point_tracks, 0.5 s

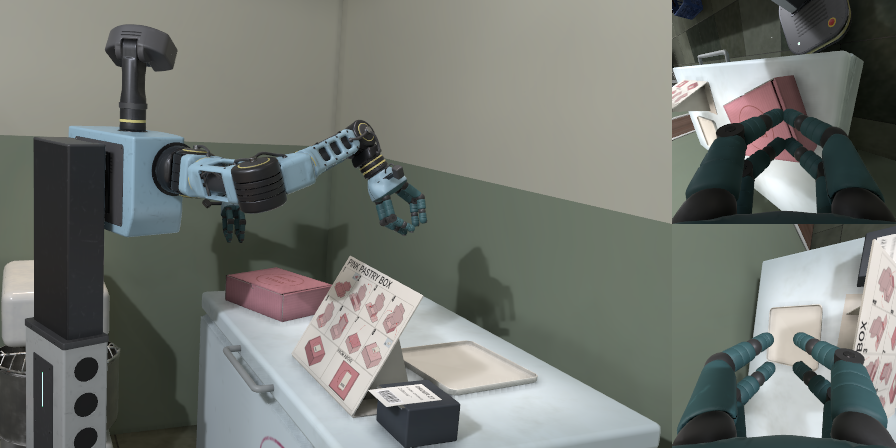R 166 0 1612, 56 83 3, -76 52 -39, 19, tips 19 -18 131, 19 17 131, -19 18 131, -19 -18 131. L -304 40 2232, 14 91 -39, -32 41 85, 0, tips 18 6 131, 19 -7 131, -19 -5 131, -19 8 131. Base. Camera 612, 6 -98 -17
0: (380.3, 177.0, 1.608)
1: (417.3, 218.1, 1.620)
2: (404.4, 227.5, 1.604)
3: (0.019, -0.018, 0.131)
4: (0.019, 0.017, 0.131)
5: (-0.019, 0.018, 0.131)
6: (-0.019, -0.018, 0.131)
10: (230.9, 200.5, 2.278)
11: (233.6, 237.5, 2.240)
12: (234.9, 234.9, 2.223)
13: (0.018, 0.006, 0.131)
14: (0.019, -0.007, 0.131)
15: (-0.019, -0.005, 0.131)
16: (-0.019, 0.008, 0.131)
base: (0.000, 0.000, 0.000)

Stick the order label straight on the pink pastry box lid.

0: (390.7, 208.2, 1.481)
1: (445.4, 235.6, 1.455)
2: (433.7, 249.3, 1.439)
4: (0.019, 0.018, 0.131)
10: (230.9, 200.5, 2.278)
11: (233.6, 237.6, 2.240)
12: (235.0, 235.0, 2.223)
13: (0.018, 0.003, 0.130)
14: (0.019, -0.003, 0.129)
15: (-0.019, -0.001, 0.129)
16: (-0.019, 0.003, 0.129)
